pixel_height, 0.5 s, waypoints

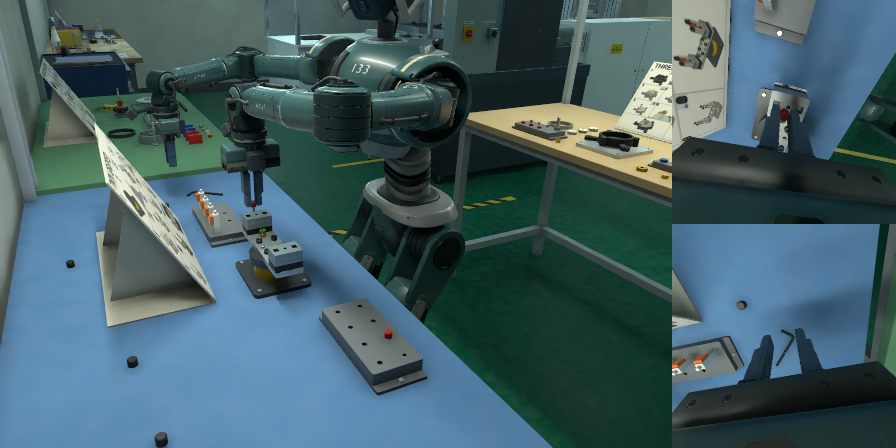R -449 449 1394, 0 100 -1, -43 1 90, 30. L -172 417 1031, -1 100 0, 89 1 45, 12. Base. Camera 556, 0 42 91, 100 -1 0

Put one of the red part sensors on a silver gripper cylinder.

R170159107 L255206122500500500488 B500500500
